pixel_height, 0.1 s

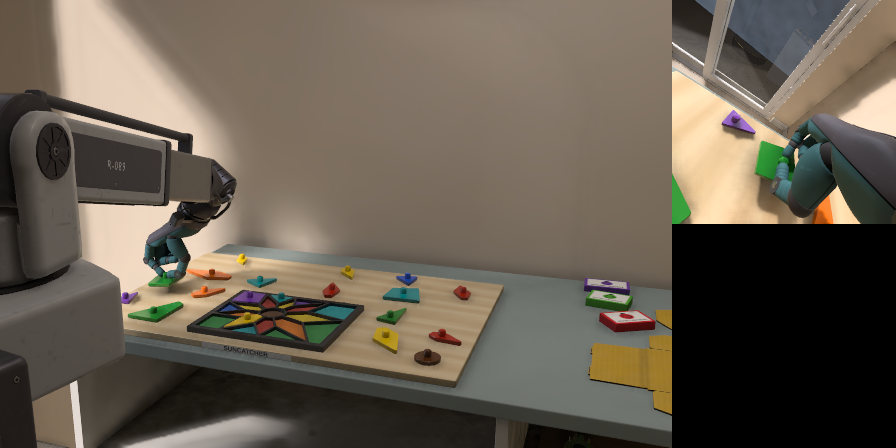R -334 456 1386, 0 100 0, -87 0 49, 0, tips 18 36 104, 19 58 104, 7 33 76, -8 29 69, -17 31 61. Base. Camera 489, 0 24 97, 100 0 0

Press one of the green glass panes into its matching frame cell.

R170274048500502500500t500501499i500497498m500500500r500500498l501500501 B500500500
